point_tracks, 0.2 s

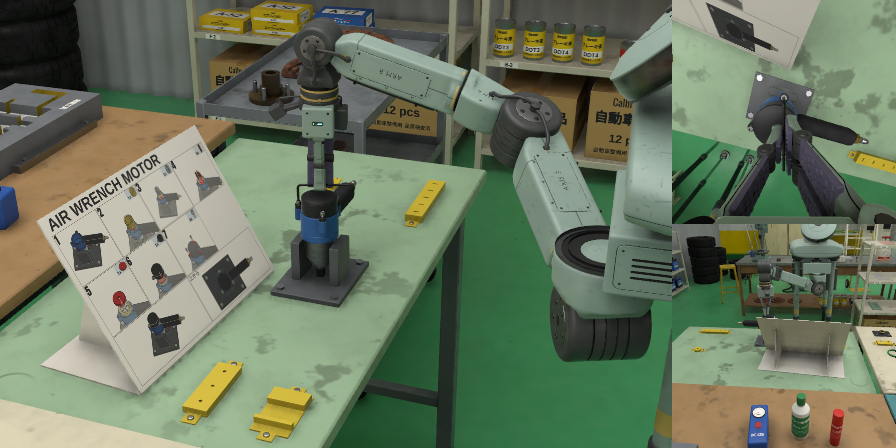R -28 -76 1744, 0 89 46, 7 -46 89, 3. Base. Camera 905, -1 -89 -45
0: (318.6, 113.9, 1.689)
1: (318.6, 181.6, 1.734)
2: (319.6, 176.2, 1.754)
base: (0.000, 0.000, 0.000)

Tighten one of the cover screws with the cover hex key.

0: (313.4, 118.0, 1.674)
1: (311.5, 185.8, 1.721)
2: (318.3, 181.7, 1.735)
